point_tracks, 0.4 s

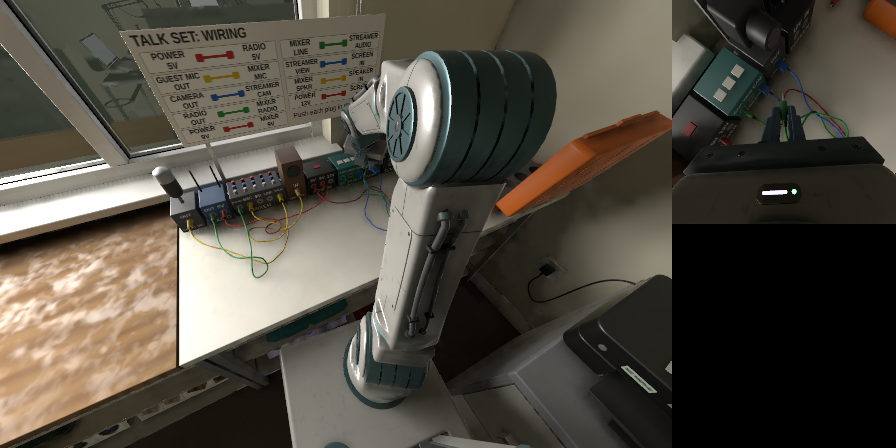R 102 -187 712, 21 23 95, 91 32 -28, 10. Base. Camera 548, 0 -66 -75
0: (363.7, 142.6, 0.598)
1: (362.7, 163.0, 0.716)
2: (371.7, 165.3, 0.708)
base: (0.000, 0.000, 0.000)

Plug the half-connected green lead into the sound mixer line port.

0: (334.6, 156.1, 0.588)
1: (334.6, 174.7, 0.707)
2: (340.8, 175.4, 0.704)
